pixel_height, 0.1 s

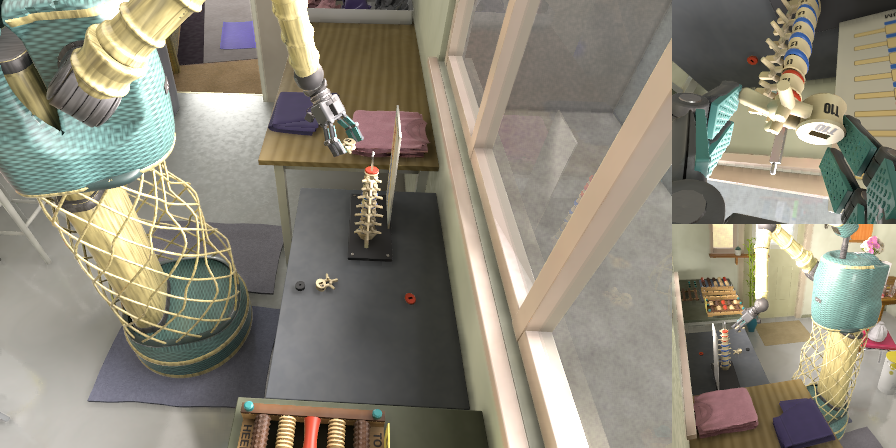R 37 786 1090, 50 77 -41, 63 1 78, 76. Base. Camera 1171, 0 72 69, 100 0 0

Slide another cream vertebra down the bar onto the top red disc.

R351139408500481500496 B500500500
